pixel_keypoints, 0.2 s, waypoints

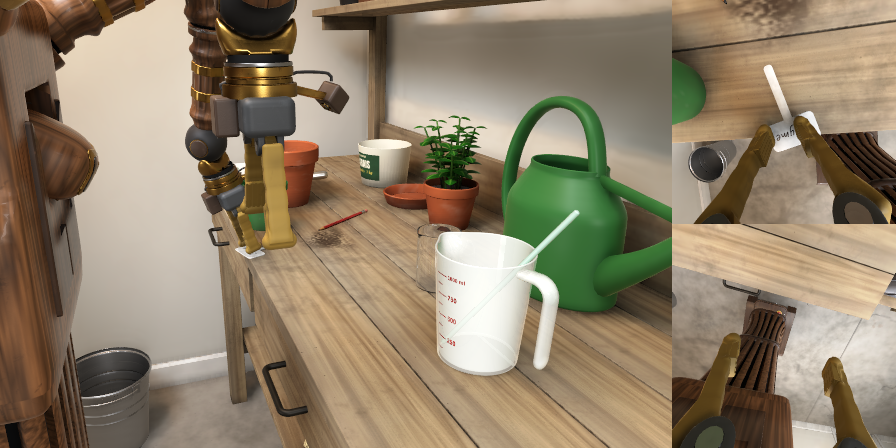R -70 -6 556, 1 95 32, 33 30 -90, 100. L -168 33 1060, 28 85 45, 48 28 -83, 26. Camera 388, -1 -95 -32

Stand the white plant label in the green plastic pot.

R425308501 L385444498412532498405521498
